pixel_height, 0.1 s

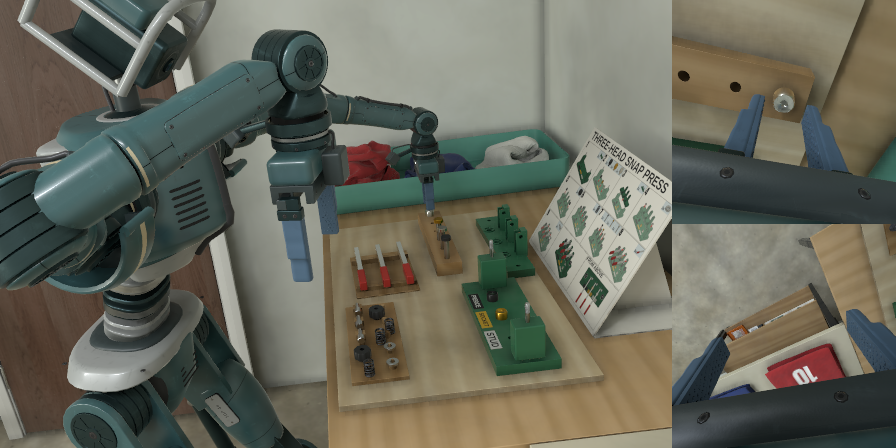R -62 325 717, 0 100 0, 23 0 97, 110. L 155 655 1636, 1 100 0, -3 0 100, 37. Base. Camera 735, -5 39 92, 99 12 0

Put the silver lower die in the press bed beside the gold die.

R316245410 L428206065 B500500500
